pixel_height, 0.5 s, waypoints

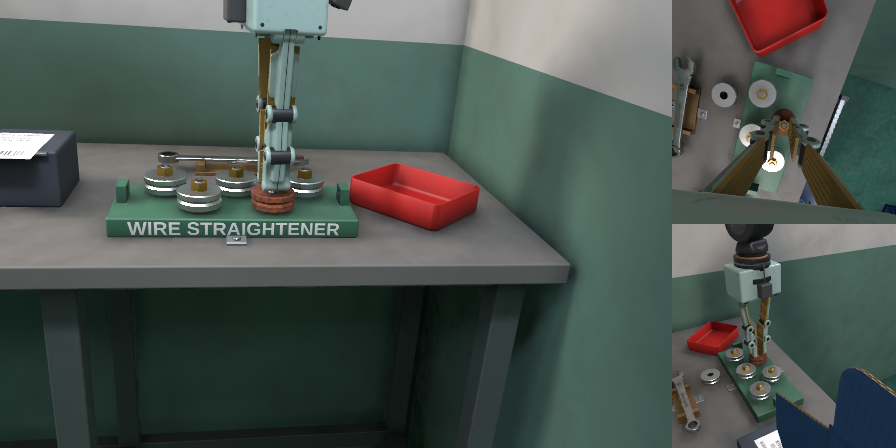R -60 228 738, 0 100 0, 30 0 -95, 18. Camera 307, 3 37 93, 100 -7 0

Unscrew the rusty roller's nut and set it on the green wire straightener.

R273167078500494500515
